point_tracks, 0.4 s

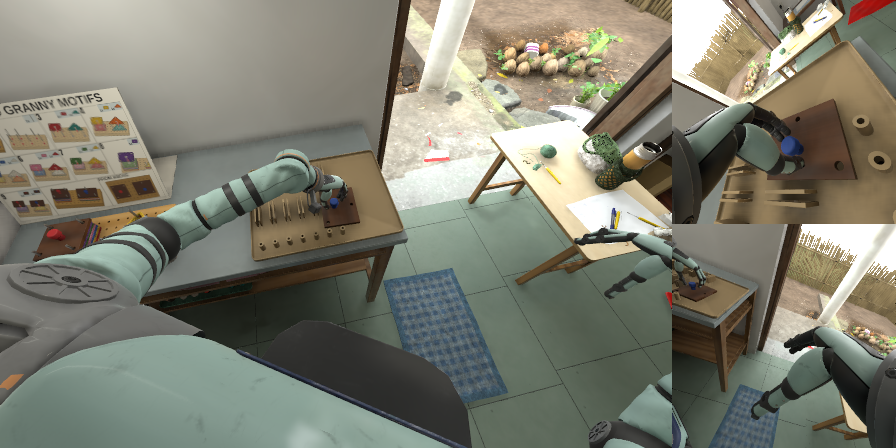R 462 74 457, -40 48 78, 0 -85 52, 81, tips 13 -10 103, 18 89 104, 3 90 105. L -6 -63 719, 3 53 85, -78 55 -31, 35, tips 13 -16 105, 18 -63 105, 4 -63 105. Base. Head 20 54. Camera 617, -3 -52 -85
0: (696.5, 234.5, 0.363)
1: (611.2, 292.8, 0.431)
2: (581.2, 239.5, 0.484)
3: (0.013, -0.010, 0.103)
4: (0.018, 0.089, 0.104)
5: (0.003, 0.090, 0.105)
10: (330.9, 170.5, 0.617)
11: (325.2, 205.7, 0.711)
12: (340.5, 195.6, 0.727)
13: (0.013, -0.016, 0.105)
14: (0.018, -0.063, 0.105)
15: (0.004, -0.063, 0.105)
base: (0.000, 0.000, 0.000)
head: (0.347, 0.941)

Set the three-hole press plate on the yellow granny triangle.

0: (696.3, 234.4, 0.364)
1: (611.1, 292.6, 0.431)
2: (581.1, 239.4, 0.484)
10: (330.9, 170.5, 0.617)
11: (327.0, 204.4, 0.713)
12: (338.6, 196.7, 0.725)
13: (0.013, -0.024, 0.105)
14: (0.018, -0.056, 0.105)
15: (0.004, -0.056, 0.105)
